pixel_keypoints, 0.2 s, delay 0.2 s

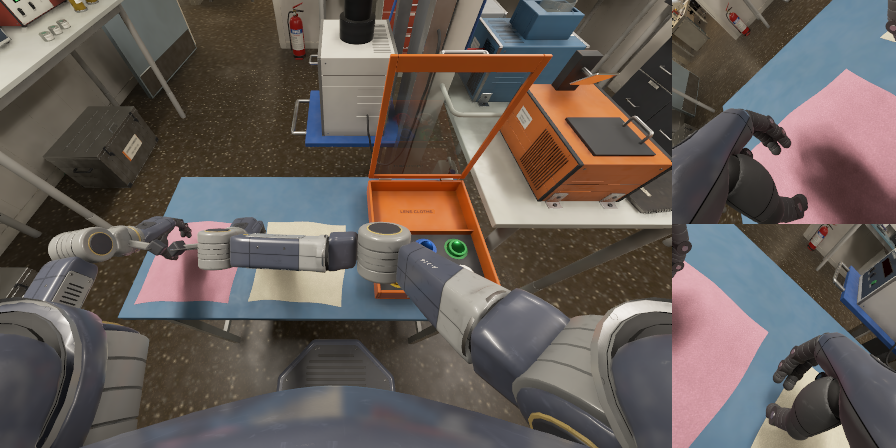R -242 60 684, 0 53 85, -9 -85 53, 22, tips 15 28 124, 23 65 125, 6 65 125, -10 40 66, -21 39 59. L -436 58 685, 0 53 85, -10 84 -53, 54, tips 15 -12 124, 24 -81 125, 6 -81 125, -10 -40 66, -22 -39 60. Base. Head 0 58. Camera 665, 0 -53 -85

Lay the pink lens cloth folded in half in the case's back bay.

R395497500410540503412523497t500500500m500500500l500500500 L314496502335551499349511505t500500500i500500500m500500500r500500500l500500500 B487562496
